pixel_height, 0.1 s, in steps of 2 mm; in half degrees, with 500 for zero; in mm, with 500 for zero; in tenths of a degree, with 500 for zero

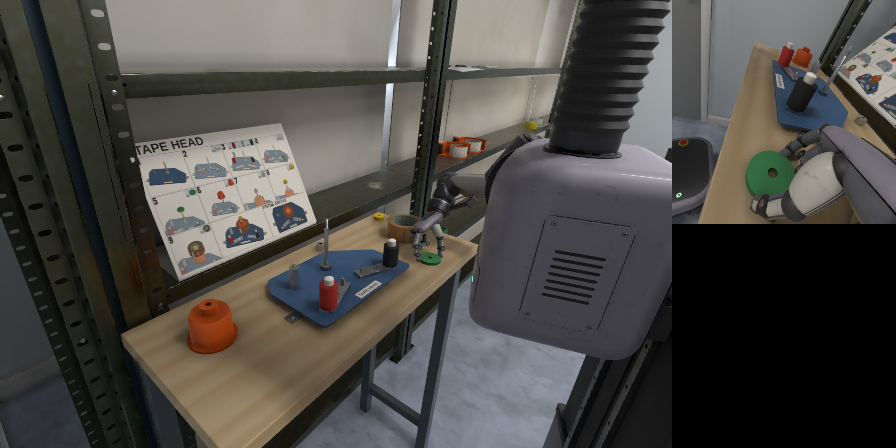R 249 457 821, 14 90 -40, -95 0 -32, 34, tips 13 7 104, 13 70 105, 5 37 55, -8 34 49. Base. Camera 1370, 1 41 91, 100 -2 0

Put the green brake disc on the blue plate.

R429242474500500500485t500513499i501488499m500500499r500501499 B500500500
